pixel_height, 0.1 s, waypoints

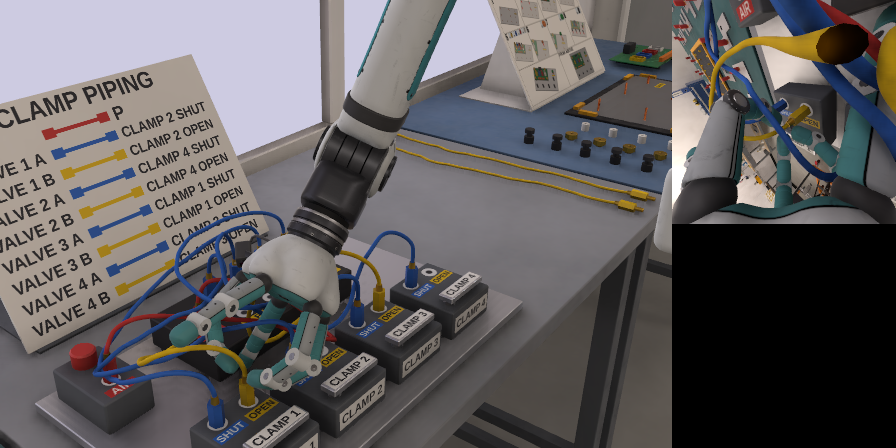R -96 471 602, -45 70 -56, 89 26 -38, 18, tips 0 -17 133, 114 -37 128, 10 14 132, -10 14 133, -112 -37 129. Base. Camera 558, 0 45 89, 100 1 0

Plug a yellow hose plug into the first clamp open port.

R248359106500500501501t500500500i503499495m501501502r500500500l499500500 B500501500
